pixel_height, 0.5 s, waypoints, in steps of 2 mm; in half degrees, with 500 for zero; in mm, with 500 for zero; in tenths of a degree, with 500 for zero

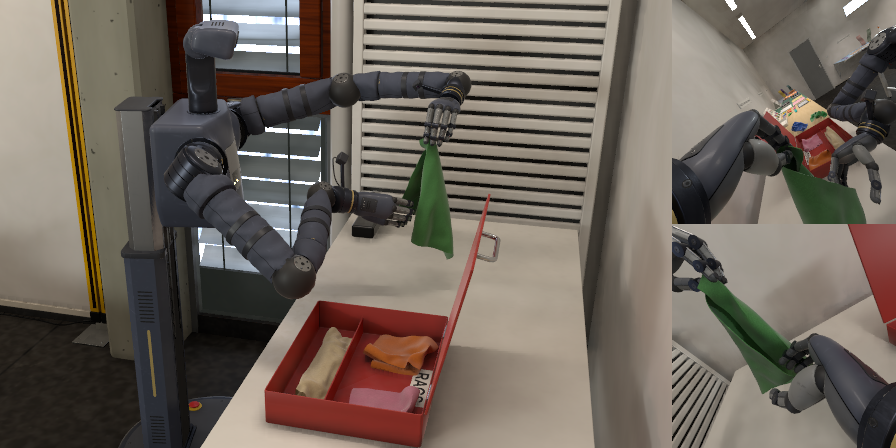R 170 714 1891, 61 34 71, 77 -4 -64, 40, tips 15 19 124, 21 74 125, 4 74 125, -13 75 122, -28 77 109. L 234 543 1890, -27 83 -50, 22 56 80, 0, tips 15 -43 123, 21 -54 126, 4 -53 125, -12 -47 122, -27 -50 109. Base. Camera 1747, 0 38 93, 100 0 0

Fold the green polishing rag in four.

R400204515500500500499t500500500l500500500 L428139602t502486494i499513495m500504498r500500500l500500500 B500500500
